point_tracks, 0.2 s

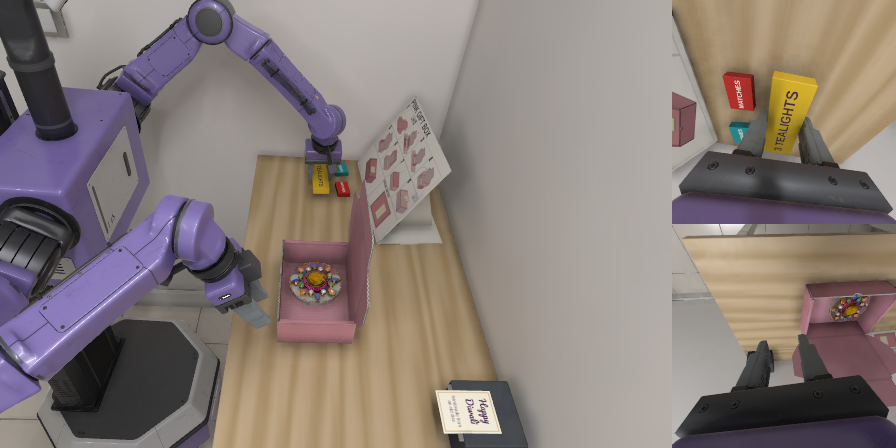R -124 134 749, 36 62 70, -19 -68 70, 40. L -45 -139 1305, -11 53 84, -99 -1 -12, 44. Base. Camera 840, 10 -73 -68
0: (218.5, 264.8, 0.665)
1: (259.4, 321.7, 0.728)
2: (256.6, 291.6, 0.770)
10: (322.8, 144.8, 1.204)
11: (307.8, 173.2, 1.301)
12: (330.3, 173.7, 1.309)
base: (0.000, 0.000, 0.000)

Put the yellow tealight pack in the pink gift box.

10: (323.5, 139.6, 1.193)
11: (308.7, 168.6, 1.290)
12: (330.3, 169.2, 1.298)
